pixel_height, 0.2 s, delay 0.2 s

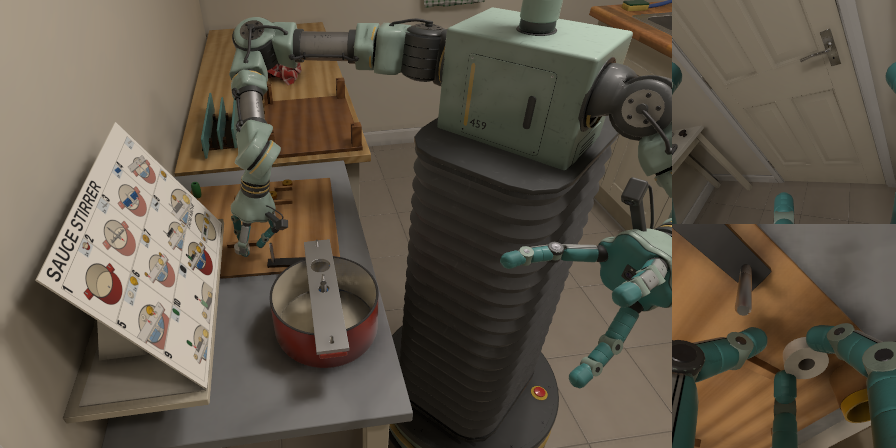R -221 725 858, -20 98 1, -93 -19 -31, 33, tips 0 -22 147, 22 14 148, -22 14 148. L 228 394 345, -88 7 -47, -47 -7 88, 142, tips 0 82 147, 71 -41 147, -71 -41 147. Base. Camera 788, -2 62 79, 100 3 0

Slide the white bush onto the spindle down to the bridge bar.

R249240072500500500484t500500500i492496497m507497497 L568309394500500500500 B500500500
